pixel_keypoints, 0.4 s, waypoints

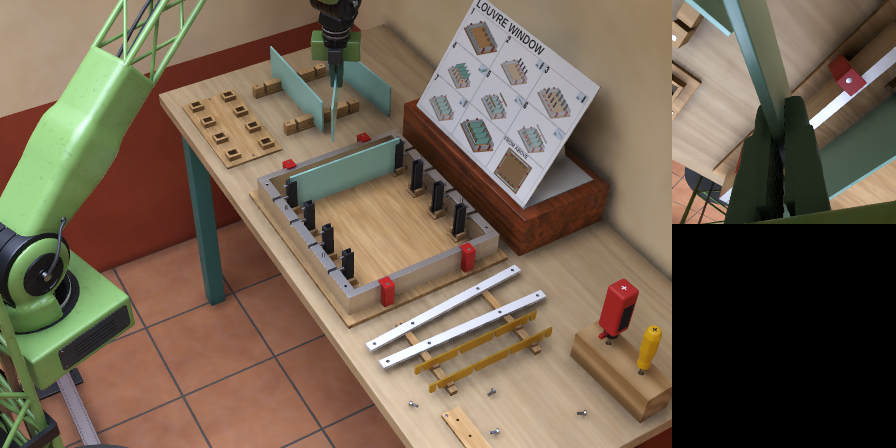R 2 -322 2265, 1 72 69, 100 4 -6, 5. Base. Camera 1493, -1 -73 -69

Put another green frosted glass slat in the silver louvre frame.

R520284450516348453524352450 B500500500
